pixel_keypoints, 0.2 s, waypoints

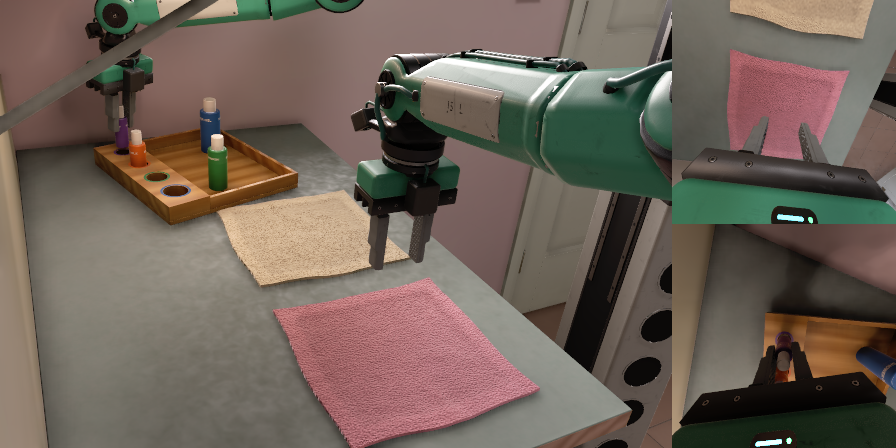R -400 -189 1173, -18 83 53, 55 -37 75, 23. L 74 37 772, -8 87 49, 91 -14 39, 45. Base. Camera 523, 7 -87 -48

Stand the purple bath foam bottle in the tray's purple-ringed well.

R285263505277359507293352503 B500500500
